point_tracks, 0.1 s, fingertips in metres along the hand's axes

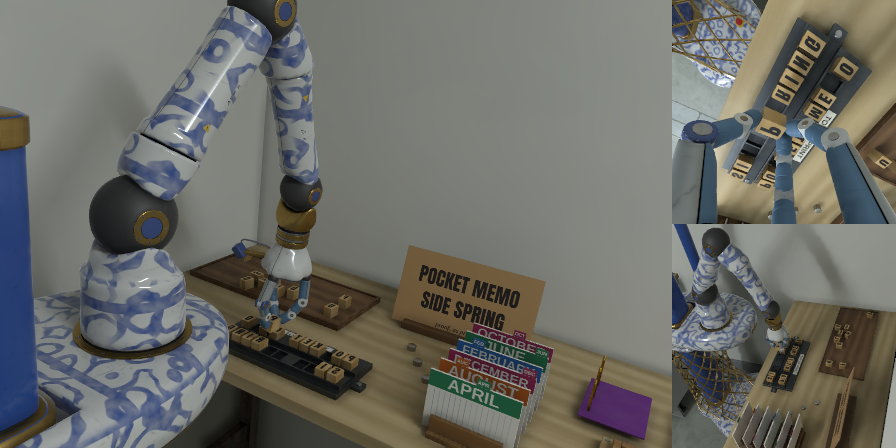R -110 171 1146, -20 92 34, 52 -20 83, 21, tips 0 -35 147, 9 5 146, -8 5 147. Base. Camera 611, 10 -95 -30
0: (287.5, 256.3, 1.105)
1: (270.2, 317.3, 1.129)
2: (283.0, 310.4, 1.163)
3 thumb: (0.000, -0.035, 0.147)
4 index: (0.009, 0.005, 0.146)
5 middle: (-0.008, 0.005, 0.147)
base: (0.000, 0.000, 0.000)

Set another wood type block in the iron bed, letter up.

0: (287.4, 259.9, 1.108)
1: (272.6, 319.3, 1.138)
2: (280.7, 314.9, 1.160)
3 thumb: (0.000, -0.027, 0.144)
4 index: (0.008, 0.000, 0.145)
5 middle: (-0.009, 0.001, 0.147)
